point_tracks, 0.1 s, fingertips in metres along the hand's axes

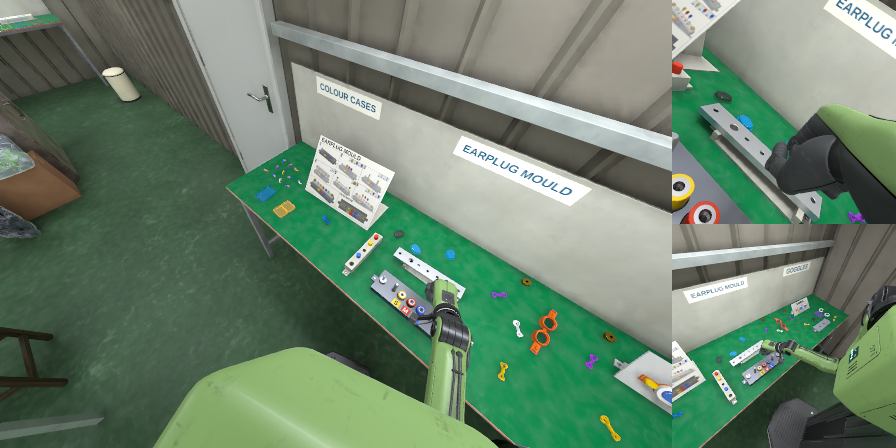R 318 227 739, 12 33 94, 38 -89 26, 0, tips 35 65 102, 20 42 64, 5 40 64, -10 38 59. Base. Camera 832, 0 -58 -81
0: (443.5, 290.1, 0.626)
1: (430.7, 294.9, 0.736)
2: (432.3, 289.0, 0.741)
3 thumb: (0.035, 0.065, 0.102)
4 index: (0.020, 0.042, 0.064)
5 middle: (0.005, 0.040, 0.064)
6 ring: (-0.010, 0.038, 0.059)
base: (0.000, 0.000, 0.000)

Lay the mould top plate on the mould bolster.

0: (443.6, 285.4, 0.635)
1: (431.0, 290.0, 0.746)
2: (432.7, 284.2, 0.750)
3 thumb: (0.034, 0.066, 0.102)
5 middle: (0.006, 0.041, 0.065)
6 ring: (-0.010, 0.038, 0.058)
